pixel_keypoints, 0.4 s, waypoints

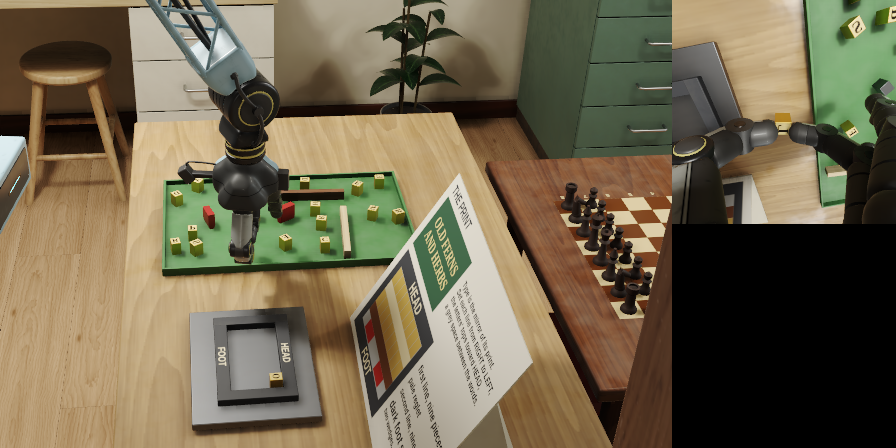R -139 37 1661, -3 80 61, 9 -60 79, 10, tips 0 -18 158, 30 95 176, 0 15 160, -30 105 172. Camera 1030, 3 -84 -55

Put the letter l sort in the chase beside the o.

R416503438417604443427594436t500505498i500501500m500493497r500500500
